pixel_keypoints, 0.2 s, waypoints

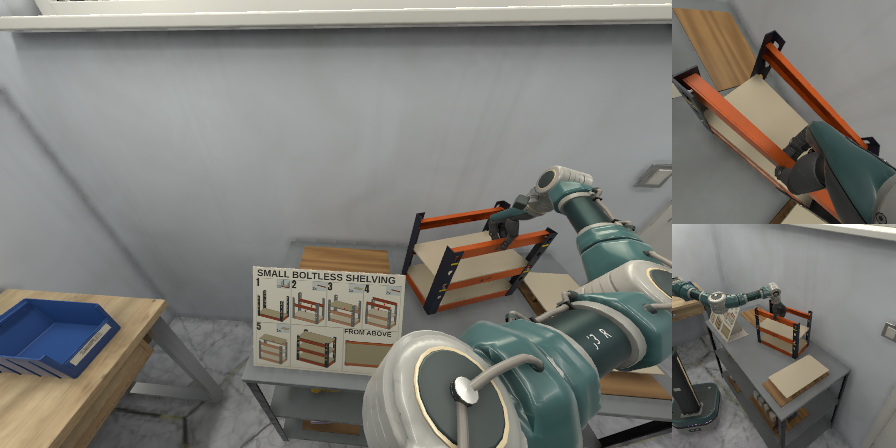R 493 63 670, 12 93 34, -34 -29 90, 0, tips 14 40 123, 18 53 125, 5 52 124, -13 49 121, -28 59 109. Base. Head -58 36. Camera 733, 0 -80 -60

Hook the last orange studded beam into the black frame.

R669473497t502529485i502482492m500495498r501498499l500500500 B500500500 E500500
